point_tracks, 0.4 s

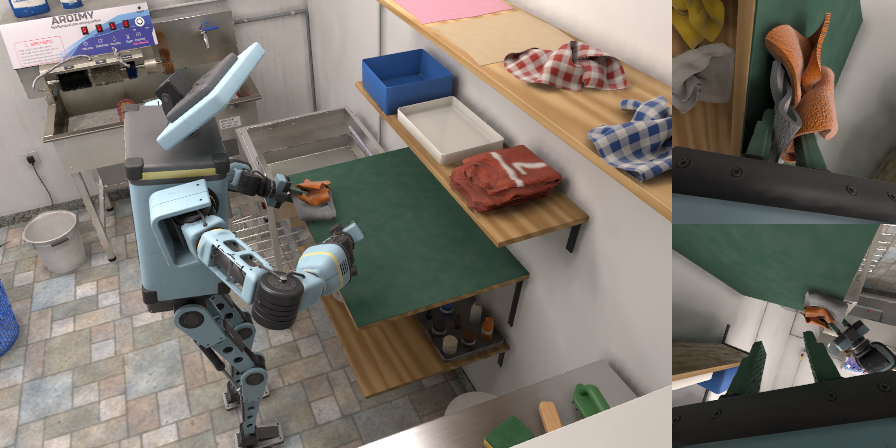R 29 17 1614, 10 -27 96, -83 51 23, 45. L -120 -94 1968, 84 20 50, 44 -78 -44, 23. Base. Camera 2092, -5 -77 -64
0: (341.2, 241.2, 1.499)
1: (354.2, 223.0, 1.607)
2: (335.8, 234.3, 1.622)
10: (271.1, 188.7, 1.909)
11: (304.0, 191.7, 1.959)
12: (299.0, 201.3, 1.977)
base: (0.000, 0.000, 0.000)

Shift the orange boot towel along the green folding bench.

0: (341.0, 241.1, 1.499)
1: (354.0, 223.0, 1.607)
2: (335.6, 234.3, 1.622)
10: (264.4, 194.5, 1.920)
11: (298.0, 193.2, 1.960)
12: (295.0, 202.4, 1.980)
